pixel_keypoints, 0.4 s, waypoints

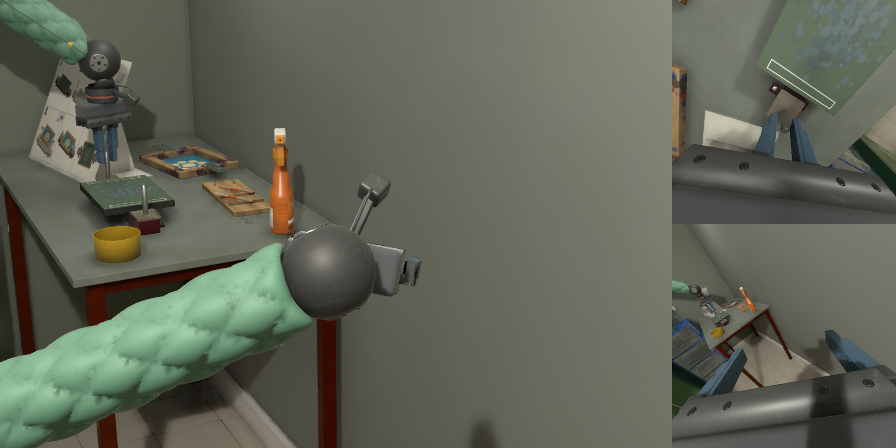R 27 36 1154, 16 -4 99, 97 18 -15, 110. L -494 -146 2223, 1 95 31, -70 22 -68, 19. Base. Camera 639, -1 -95 -31

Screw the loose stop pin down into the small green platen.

R506559500467531500580563500 L268316500271401498273395502 B500500500
